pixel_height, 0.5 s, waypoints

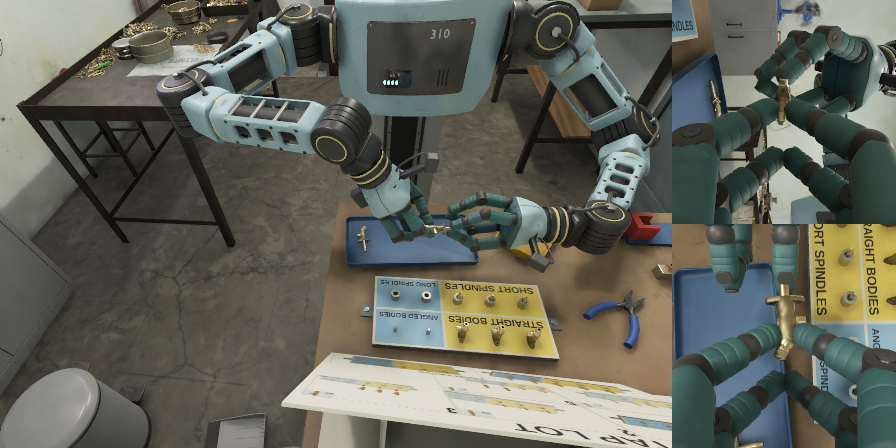R 110 459 402, 54 84 -8, -11 -3 -99, 6, tips 19 -9 130, 19 13 130, -19 6 130, -19 -5 130. L 175 454 412, -99 0 11, 0 -100 0, 2, tips 18 8 131, 19 -10 132, -19 -6 130, -19 6 130. Base. Camera 567, -4 74 67, 100 6 0

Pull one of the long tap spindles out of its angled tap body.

R417228107500500500494t500509496i500485494m500486492r500514492 L455220112501500500514t500507500i500494499m500492501r500508501 B500500500
